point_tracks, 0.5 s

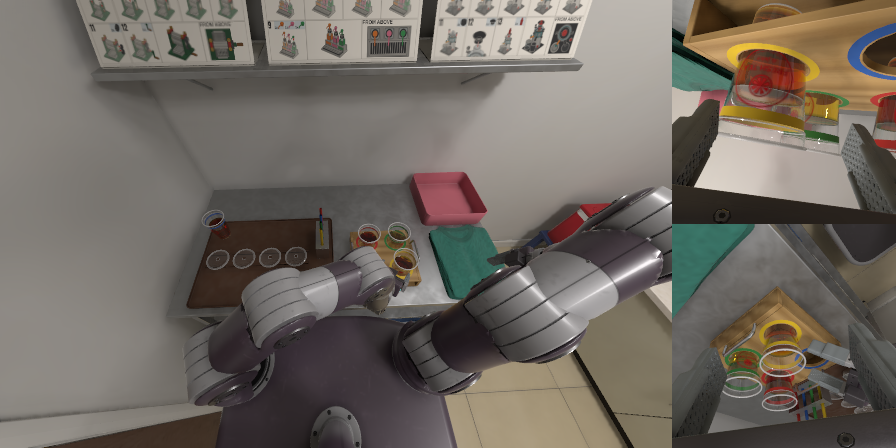R 456 151 657, -32 41 86, -49 70 -52, 94. L 220 176 847, 47 -22 86, -83 -44 34, 94. Base. Camera 929, 0 -59 -81
0: (534.6, 264.1, 0.555)
1: (492.8, 259.2, 0.687)
2: (487.7, 291.1, 0.628)
10: (384.4, 283.7, 0.744)
11: (379.7, 262.0, 0.867)
12: (407.5, 277.3, 0.827)
base: (0.000, 0.000, 0.000)

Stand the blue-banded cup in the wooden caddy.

0: (534.5, 263.9, 0.555)
1: (492.8, 259.0, 0.688)
2: (487.7, 290.9, 0.628)
10: (356.9, 288.2, 0.734)
11: (352.2, 265.7, 0.857)
12: (380.5, 278.3, 0.825)
